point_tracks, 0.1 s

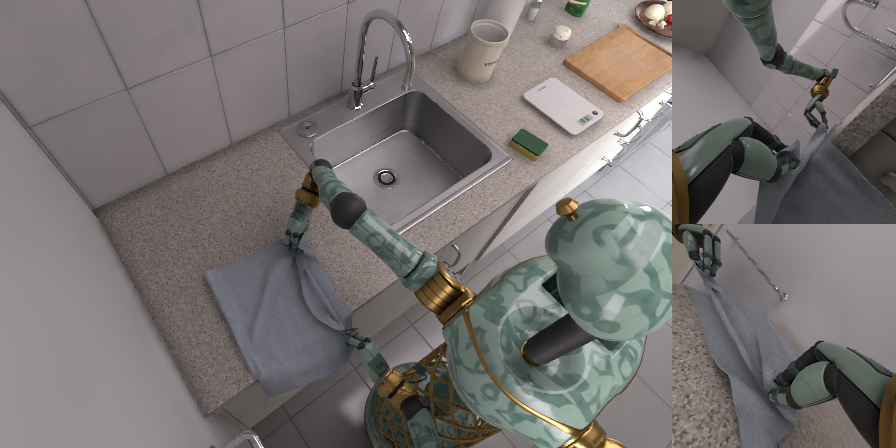R -105 57 1041, -21 74 64, -45 51 -73, 0, tips 12 31 105, 17 41 105, 4 40 106. L 30 258 947, -61 -22 76, 36 78 51, 0, tips 14 -41 102, 19 -46 107, 4 -31 101. Camera 1867, 5 -52 -85
0: (300.3, 209.4, 0.964)
1: (294.7, 243.8, 1.048)
2: (290.5, 248.3, 1.034)
3: (0.012, 0.031, 0.105)
4: (0.017, 0.041, 0.105)
5: (0.004, 0.040, 0.106)
10: (385.8, 362.0, 0.856)
11: (349.8, 340.0, 0.952)
12: (346.7, 334.4, 0.942)
13: (0.014, -0.041, 0.102)
14: (0.019, -0.046, 0.107)
15: (0.004, -0.031, 0.101)

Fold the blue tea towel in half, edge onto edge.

0: (300.2, 209.5, 0.964)
1: (294.6, 243.9, 1.048)
2: (290.4, 248.3, 1.034)
3: (0.014, 0.046, 0.101)
4: (0.016, 0.031, 0.101)
5: (0.004, 0.035, 0.104)
10: (385.2, 361.6, 0.857)
11: (349.2, 339.6, 0.953)
12: (346.2, 334.0, 0.943)
13: (0.018, -0.069, 0.083)
14: (0.014, -0.016, 0.089)
15: (0.005, -0.026, 0.097)
